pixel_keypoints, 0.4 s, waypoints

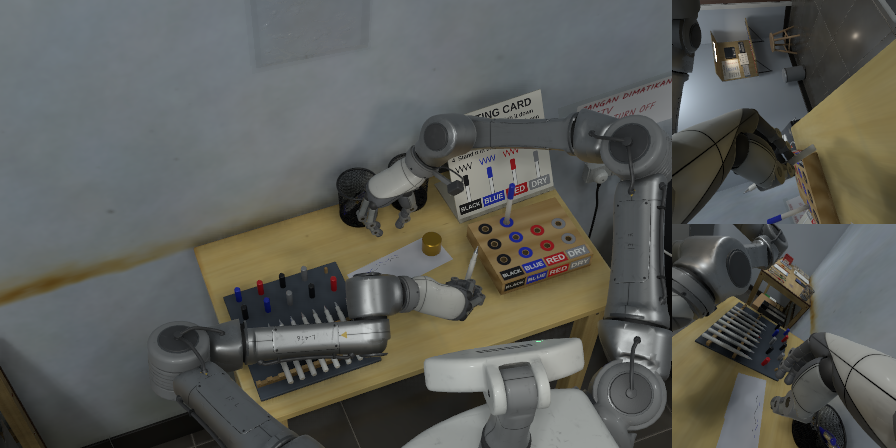R 100 2 1867, 4 62 79, -98 18 -9, 26, tips 15 29 134, 25 71 135, 7 72 135, -11 44 72. L 240 121 1843, 46 -28 84, -86 -37 35, 4, tips 17 -40 134, 25 -61 136, 7 -61 135, -11 -40 64. Base. Camera 1602, -3 -63 -77

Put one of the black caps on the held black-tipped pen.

R494484504506540503485547503t500500500i500500501m500500500r500500500 L605657519629607511638615513t501470486i497516493m499513494r500500500 B500500500
